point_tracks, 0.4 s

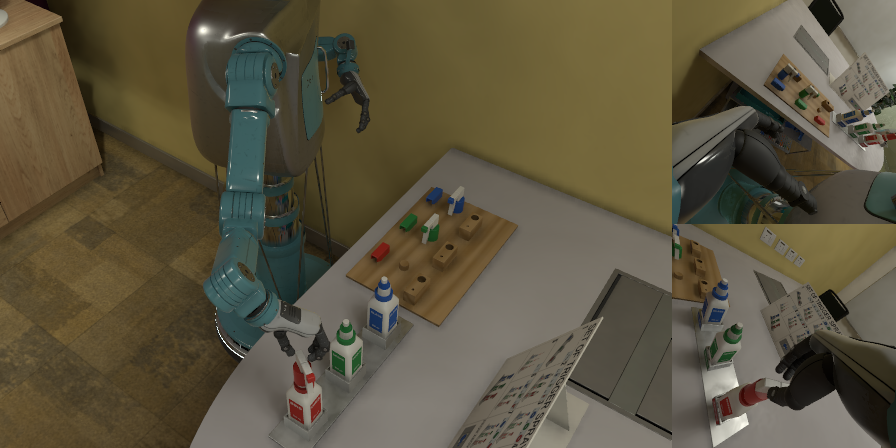R -63 230 1245, 1 73 69, 100 1 -2, 23, tips 15 28 124, 21 65 125, 4 66 125. L 26 -308 1914, -46 75 -47, -78 -60 -20, 96, tips 15 12 123, 21 -106 124, 4 -106 125. Base. Camera 1281, -1 -72 -69
0: (297.4, 307.0, 1.163)
1: (288.7, 349.1, 1.246)
2: (312.0, 349.4, 1.245)
3: (0.015, 0.028, 0.124)
4: (0.021, 0.065, 0.125)
5: (0.004, 0.066, 0.125)
10: (363.1, 84.8, 1.970)
11: (328.0, 99.9, 1.902)
12: (360.0, 126.1, 1.925)
13: (0.015, 0.012, 0.123)
14: (0.021, -0.106, 0.124)
15: (0.004, -0.106, 0.125)
base: (0.000, 0.000, 0.000)

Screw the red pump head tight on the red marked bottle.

0: (297.6, 315.6, 1.179)
1: (292.1, 359.1, 1.258)
2: (308.7, 354.3, 1.266)
3: (0.015, 0.033, 0.124)
4: (0.021, 0.061, 0.125)
5: (0.004, 0.059, 0.125)
10: (363.2, 84.9, 1.970)
11: (328.1, 100.1, 1.902)
12: (360.1, 126.2, 1.926)
